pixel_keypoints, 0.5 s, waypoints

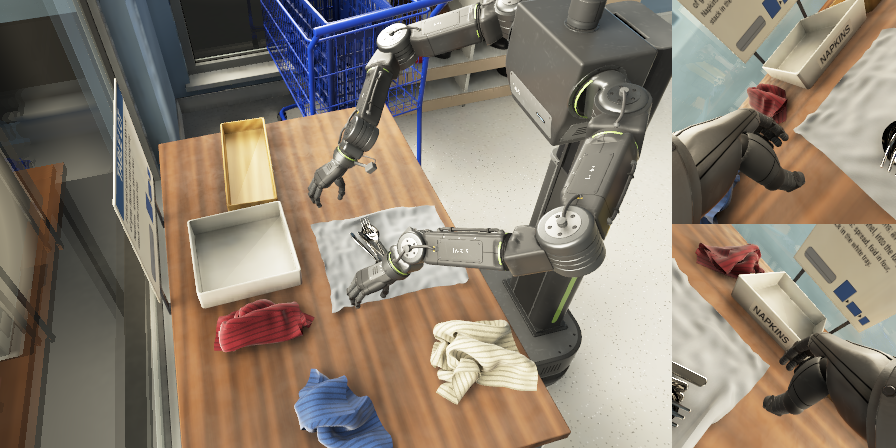R -17 -64 1451, 3 68 73, -93 30 -23, 46, tips 13 10 105, 17 69 106, 3 68 105, -11 69 103, -22 68 93. L 77 160 1246, 4 67 74, 100 -5 0, 46, tips 13 -10 105, 17 -69 106, 3 -69 105, -10 -70 102, -23 -69 92. Base. Camera 1906, -3 -67 -74

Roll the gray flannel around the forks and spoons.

R482440509494486507474494509t500501500i500498500m500499500r500498500l500501498 L506555540519599540494607535t500499500i500502500m500502500r500503500l500499500 B500500500
